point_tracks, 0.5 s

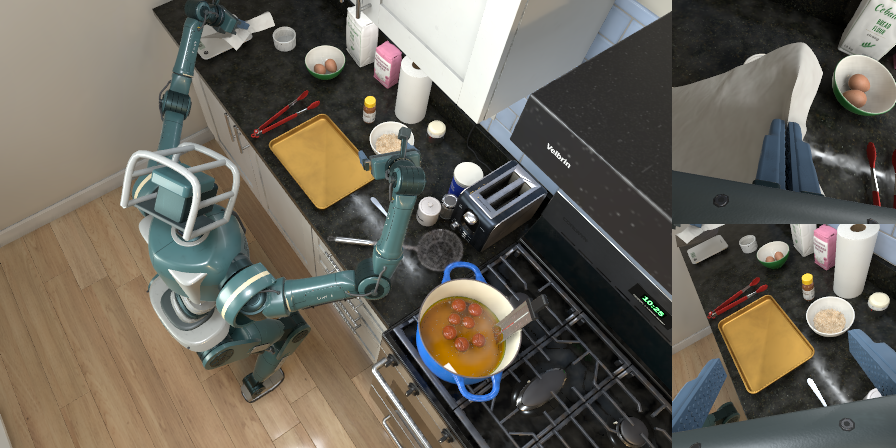R 124 -183 1333, -17 -43 89, 98 -19 9, 109. L -314 -683 1806, 56 -9 83, 66 66 -37, 2. Base. Camera 2399, -1 -47 -88
0: (396.7, 166.3, 1.226)
1: (358.9, 155.1, 1.326)
2: (408.4, 146.2, 1.339)
10: (217.5, 15.8, 1.707)
11: (245.3, 25.8, 1.802)
12: (241.5, 22.5, 1.810)
base: (0.000, 0.000, 0.000)

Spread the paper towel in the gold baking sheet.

0: (396.9, 166.6, 1.226)
1: (359.1, 155.3, 1.326)
2: (408.6, 146.4, 1.339)
10: (217.6, 15.8, 1.706)
11: (245.7, 26.1, 1.801)
12: (241.3, 22.2, 1.810)
base: (-0.006, -0.026, -0.005)
